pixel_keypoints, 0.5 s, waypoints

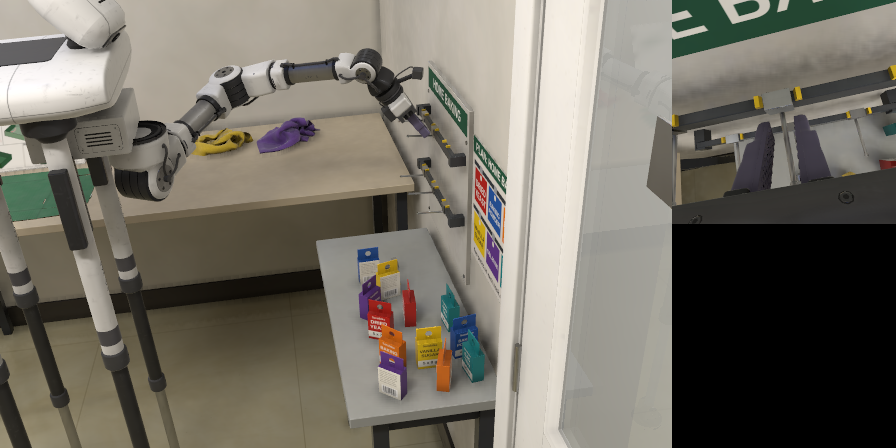R 218 -235 1817, 65 63 43, 12 47 -87, 20. Base. Camera 1093, -7 -87 -48

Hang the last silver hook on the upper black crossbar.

R534302494563348496566358491
